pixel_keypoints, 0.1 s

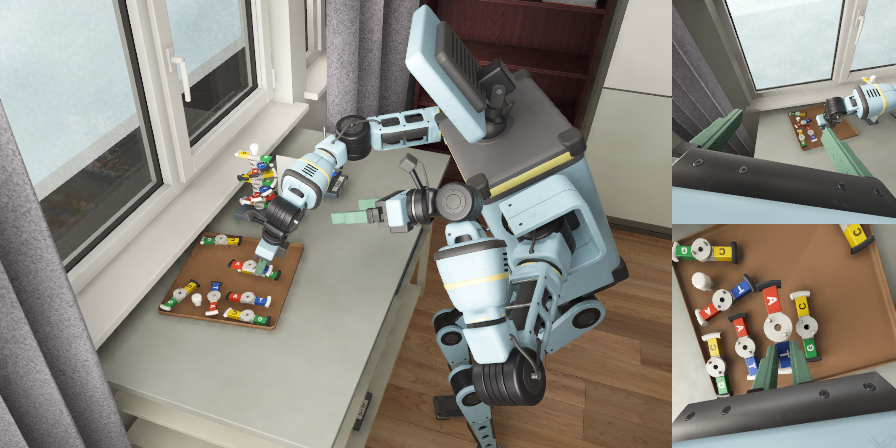R -201 117 1605, -33 69 64, 27 -58 77, 17. L 31 -25 1127, -88 6 47, 45 -23 86, 110. Base. Camera 1140, 0 -79 -61

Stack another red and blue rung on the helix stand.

R444494500431540507435534498 L574472500 B500500500
